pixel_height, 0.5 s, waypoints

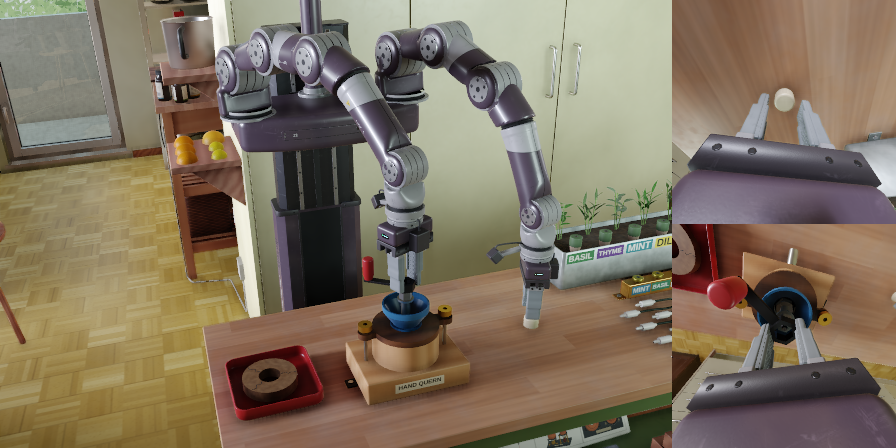R 99 599 1057, 0 100 0, 78 0 63, 32. L 382 761 1206, -1 100 1, 13 -1 99, 42. Base. Camera 807, -2 41 91, 100 5 0

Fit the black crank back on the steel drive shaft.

R404280208500500500490 L531307042500497499500 B500500500
